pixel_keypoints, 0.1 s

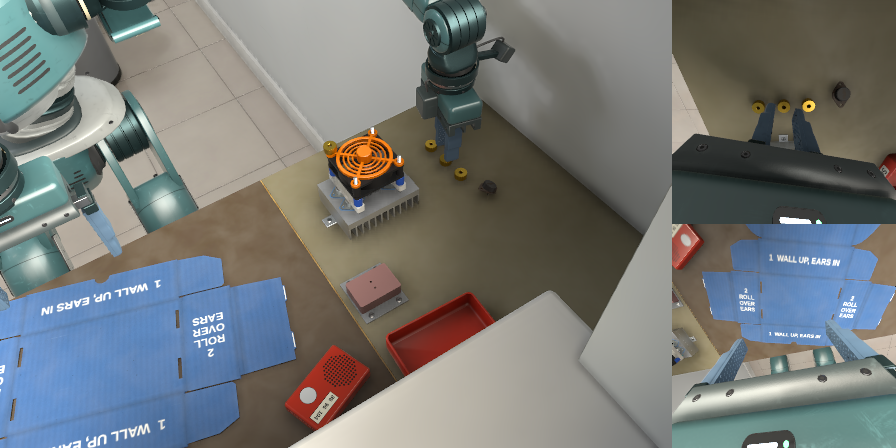R -291 47 601, 10 61 79, -87 44 -23, 110. L 168 -120 877, 11 61 78, 26 74 -62, 25. Base. Camera 1459, -10 -61 -79

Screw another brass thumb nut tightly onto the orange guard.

R156454500 L612292506614401505603372505 B500500500
